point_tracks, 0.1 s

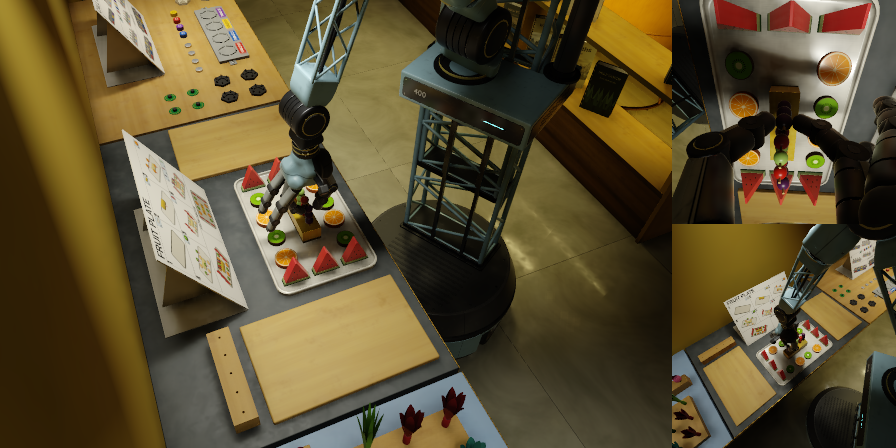R -66 -46 1378, 0 65 76, -92 29 -25, 19, tips 0 -22 176, 30 105 171, 0 20 178, -30 105 171. Base. Camera 1129, 0 -66 -75
0: (305.9, 168.0, 1.286)
1: (315.2, 201.7, 1.383)
2: (300.2, 206.2, 1.373)
3: (0.000, -0.022, 0.176)
4: (0.030, 0.105, 0.171)
5: (0.000, 0.020, 0.178)
6: (-0.030, 0.105, 0.171)
base: (0.000, 0.000, 0.000)

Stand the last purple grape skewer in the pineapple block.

0: (305.7, 164.1, 1.277)
1: (317.1, 197.7, 1.375)
2: (297.9, 203.4, 1.363)
3: (0.000, -0.029, 0.176)
4: (0.030, 0.111, 0.167)
5: (0.000, 0.027, 0.178)
6: (-0.030, 0.111, 0.167)
